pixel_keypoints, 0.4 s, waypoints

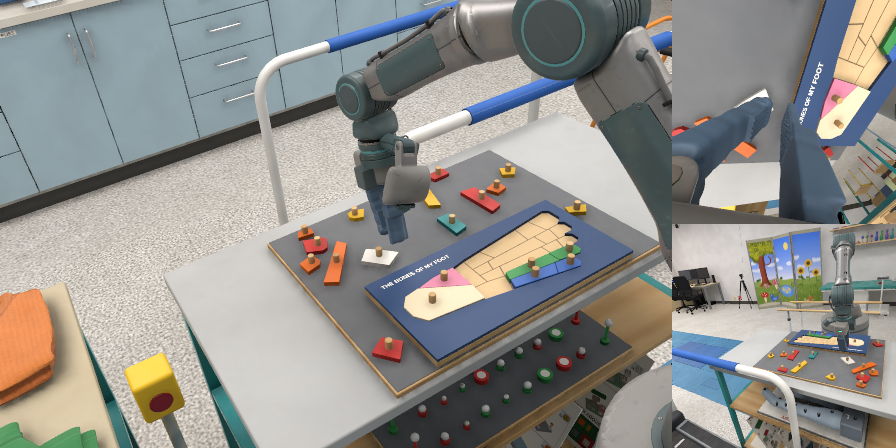R 104 17 1040, 22 90 38, 42 27 -87, 16. Base. Camera 1508, -11 -81 -58

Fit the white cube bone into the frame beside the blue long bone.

R524421516532513515540523515 B500500500
